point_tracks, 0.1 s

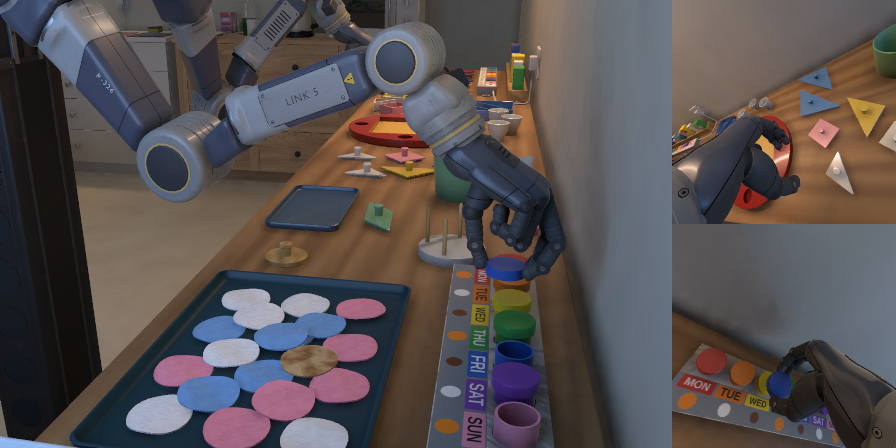R 181 39 739, 0 94 35, 92 13 -36, 35, tips 15 21 124, 24 71 125, 6 71 125, -10 42 56, -22 41 51. L 62 -286 1472, 1 94 34, -99 5 -12, 49, tips 15 -15 124, 24 -79 125, 6 -79 125, -10 -40 66, -21 -39 60. Base. Camera 384, -1 -94 -35
0: (516.2, 149.1, 0.697)
1: (480.1, 255.7, 0.749)
2: (533.0, 263.7, 0.729)
3: (0.015, 0.021, 0.124)
4: (0.024, 0.071, 0.125)
5: (0.006, 0.071, 0.125)
6: (-0.010, 0.042, 0.056)
7: (-0.022, 0.041, 0.051)
10: (365.1, 28.0, 1.430)
11: (348.5, 87.4, 1.467)
12: (380.6, 86.6, 1.476)
13: (0.015, -0.015, 0.124)
14: (0.024, -0.079, 0.125)
15: (0.006, -0.079, 0.125)
16: (-0.010, -0.040, 0.066)
17: (-0.021, -0.039, 0.060)
base: (0.000, 0.000, 0.000)

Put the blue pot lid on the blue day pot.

0: (521.8, 170.0, 0.655)
1: (491.7, 283.2, 0.703)
2: (532.7, 289.7, 0.689)
3: (0.016, 0.033, 0.122)
4: (0.023, 0.065, 0.124)
5: (0.006, 0.065, 0.123)
7: (-0.021, 0.041, 0.051)
10: (365.1, 27.9, 1.430)
11: (348.5, 87.4, 1.467)
12: (380.6, 86.5, 1.476)
14: (0.024, -0.079, 0.126)
15: (0.006, -0.079, 0.126)
16: (-0.010, -0.040, 0.065)
17: (-0.022, -0.039, 0.059)
